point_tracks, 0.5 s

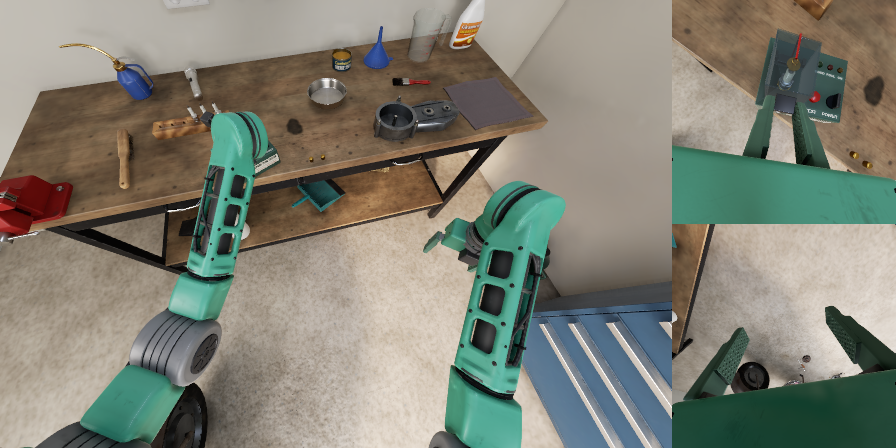R 287 84 566, 0 42 91, 90 40 -18, 104. L -271 -191 628, -40 -14 91, 79 -56 26, 24. Camera 1498, 0 -42 -91
0: (475.5, 239.5, 0.457)
1: (424.6, 246.1, 0.578)
2: (473.3, 266.9, 0.555)
10: (238.6, 147.8, 0.519)
11: (245.2, 151.2, 0.633)
12: (231.1, 158.7, 0.622)

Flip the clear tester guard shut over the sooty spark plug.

0: (475.6, 239.5, 0.457)
1: (424.7, 246.1, 0.578)
2: (473.5, 266.9, 0.555)
10: (240.7, 150.6, 0.525)
11: (252.9, 150.3, 0.645)
12: (226.3, 164.6, 0.623)
